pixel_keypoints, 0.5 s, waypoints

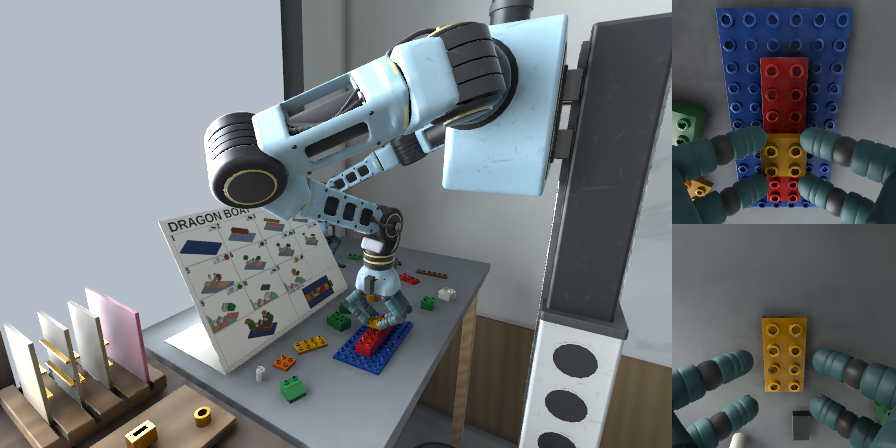R -46 117 1137, 0 97 25, 64 -20 74, 36, tips 19 -27 111, 19 26 111, -19 26 112, -19 -26 111. L 84 210 705, 0 97 26, 85 13 -50, 20, tips 19 17 109, 19 -18 109, -19 -18 109, -19 18 109. Base. Camera 421, 0 -97 -26

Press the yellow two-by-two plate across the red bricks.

R485505504479560501492552508t500500499i500501500m500501500r500499500 L541581504545663510534658500t500492495i500513492m500512492r500488492 B500500500
